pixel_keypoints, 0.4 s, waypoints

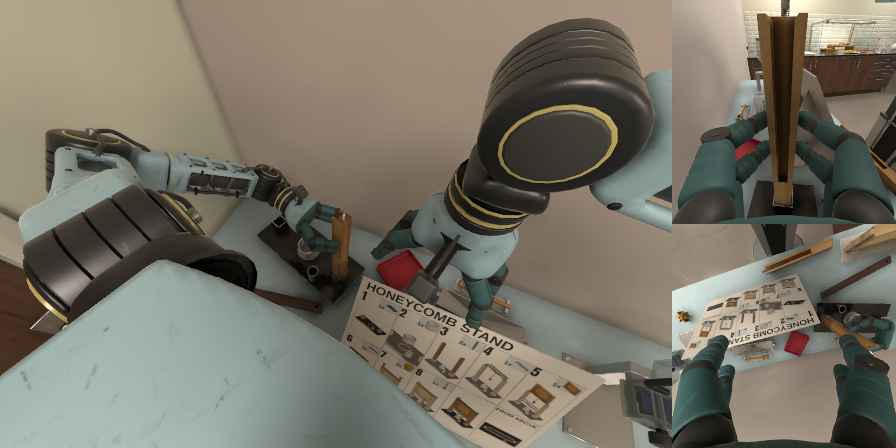R 117 59 329, 0 55 84, -76 -54 36, 112, tips 19 -66 131, 19 66 131, -19 66 131, -19 -66 131. L 4 36 596, 79 60 -15, -60 68 -43, 21, tips 19 18 130, 19 -19 131, -19 -19 131, -19 18 131. Base. Camera 1602, 0 -55 -84

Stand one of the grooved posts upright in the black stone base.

R635488499644622500549525500 L462487543498539551504527539t500470484i500543471m500544470r500457469 B500500500
